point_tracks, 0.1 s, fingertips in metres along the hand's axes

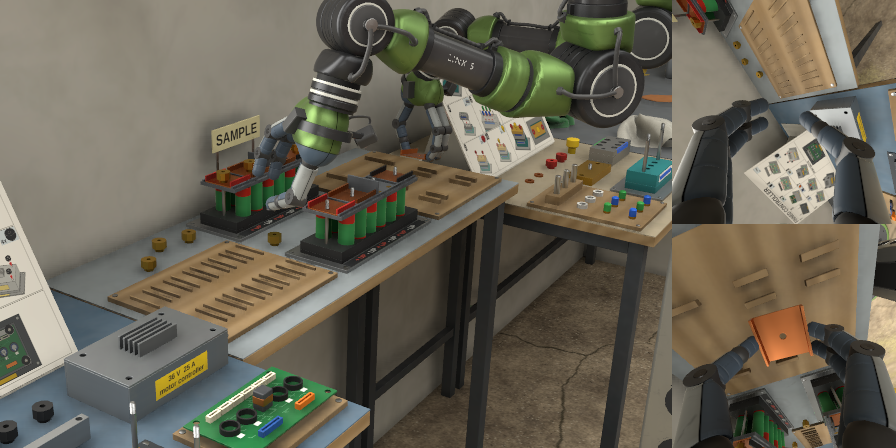R 161 -142 1846, -1 97 24, 68 18 -71, 52, tips 0 -35 145, 12 32 147, -12 36 147. L -81 -50 1219, -52 56 65, 20 82 -54, 34, tips 0 26 146, 12 -25 147, -12 -25 147. Base. Camera 1463, 2 -93 -37
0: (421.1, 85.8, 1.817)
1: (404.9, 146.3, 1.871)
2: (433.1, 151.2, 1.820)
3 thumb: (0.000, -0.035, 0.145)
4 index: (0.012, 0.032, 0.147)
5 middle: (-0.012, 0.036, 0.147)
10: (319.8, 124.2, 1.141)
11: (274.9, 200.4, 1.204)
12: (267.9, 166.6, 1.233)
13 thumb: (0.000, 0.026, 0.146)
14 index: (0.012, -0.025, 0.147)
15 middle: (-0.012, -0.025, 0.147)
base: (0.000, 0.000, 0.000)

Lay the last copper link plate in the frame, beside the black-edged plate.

0: (407.7, 82.5, 1.748)
1: (397.0, 145.7, 1.800)
2: (420.1, 149.4, 1.760)
3 thumb: (0.000, -0.025, 0.143)
4 index: (0.012, 0.024, 0.145)
5 middle: (-0.012, 0.028, 0.145)
10: (319.7, 124.3, 1.141)
11: (274.7, 200.4, 1.204)
12: (267.9, 166.7, 1.233)
